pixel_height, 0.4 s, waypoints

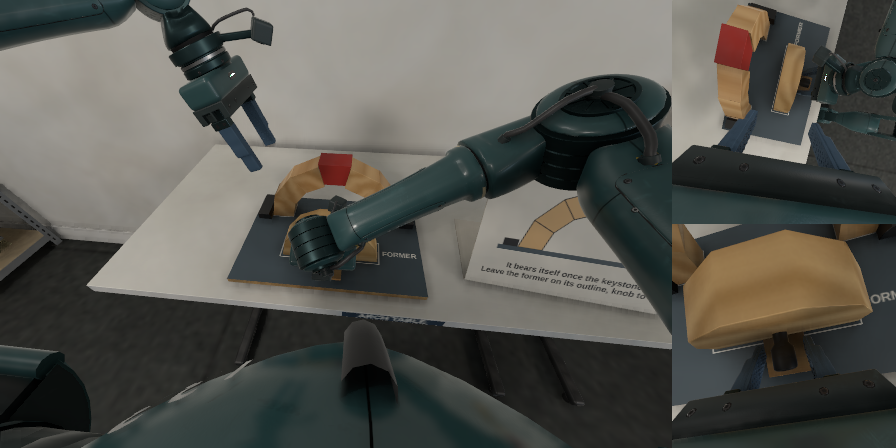R -17 428 305, 4 87 49, 100 0 -9, 52. L -125 202 367, 34 94 -2, -8 1 -100, 72. Base. Camera 452, 0 72 70, 100 0 0

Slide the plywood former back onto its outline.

R326258039500500500501 B500500500
